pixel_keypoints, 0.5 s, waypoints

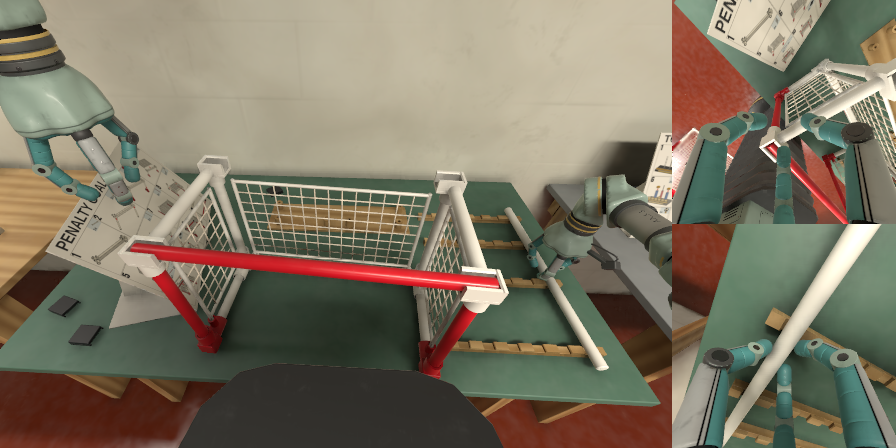R 536 115 718, 0 72 69, -100 -4 3, 28, tips 0 -24 147, 19 11 147, -18 11 147. L -309 -53 387, 0 72 70, 21 -68 70, 44, tips 0 30 147, 26 -15 147, -26 -15 147. Base. Head 3 44. Camera 616, 0 -72 -70

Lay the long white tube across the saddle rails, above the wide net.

R732518501713565502697565501t500500500i491495500m501499500 L218309499295424495262462504t500500500i500500499m500500500 B500500500
